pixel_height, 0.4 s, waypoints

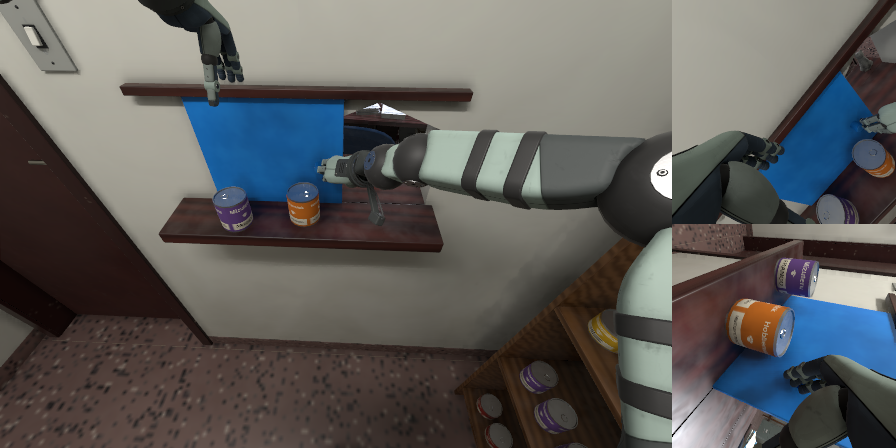R 22 364 508, 22 67 71, -96 0 29, 81, tips 13 -10 103, 18 89 104, 3 90 105, -11 90 102. L -160 136 421, 0 100 0, -5 0 -100, 81, tips 13 10 103, 18 -89 104, 3 -89 105, -11 -90 102. Camera 476, 0 70 71, 100 0 0

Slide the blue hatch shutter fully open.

R318178111500491500500t500500500m499503499 L224085340
